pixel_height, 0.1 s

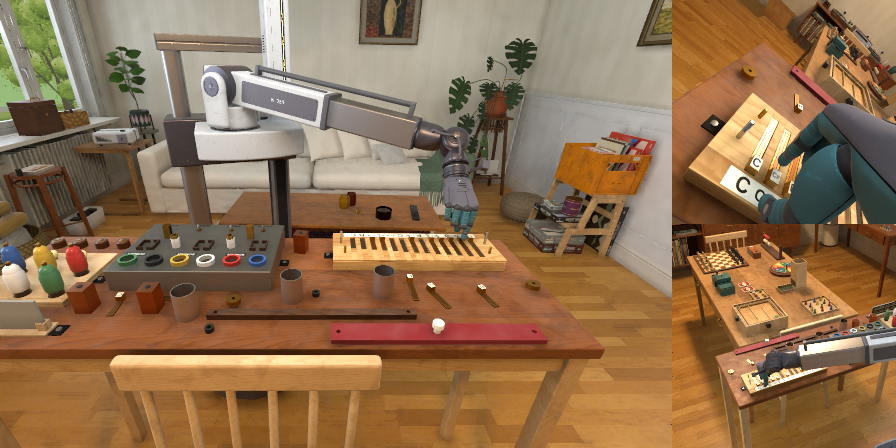R 324 373 735, 0 100 -3, -1 -3 -100, 17, tips 16 20 122, 15 69 123, 6 35 86, -8 32 78, -18 32 70. Base. Camera 426, 1 44 90, 100 -2 0

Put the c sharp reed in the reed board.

R464225078500497500496t500505500i500499500m501501502r500500500l500500500 B500500500
